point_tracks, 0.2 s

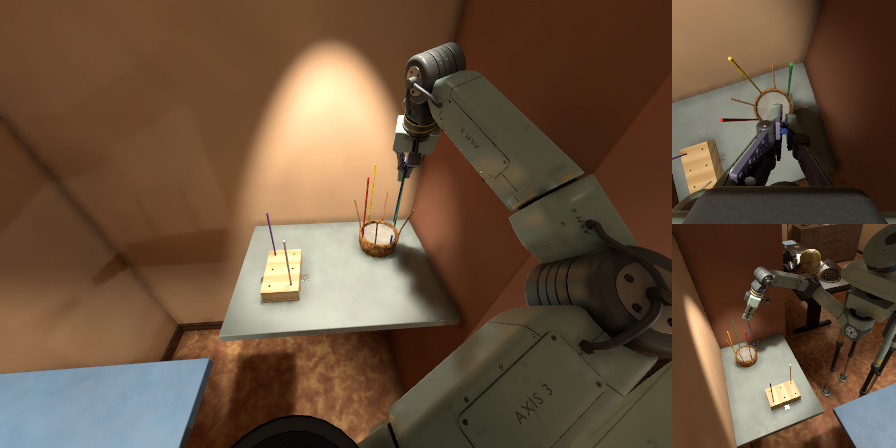R 178 -136 581, 9 42 90, 97 16 -17, 4. Base. Head -24 38. Camera 576, 0 -79 -62
0: (414.4, 134.3, 0.472)
1: (399.2, 169.9, 0.583)
2: (408.5, 171.0, 0.579)
base: (0.000, 0.000, 0.000)
head: (-0.422, 0.668)

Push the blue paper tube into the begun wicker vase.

0: (412.4, 142.1, 0.482)
1: (398.5, 175.8, 0.591)
2: (406.3, 176.7, 0.588)
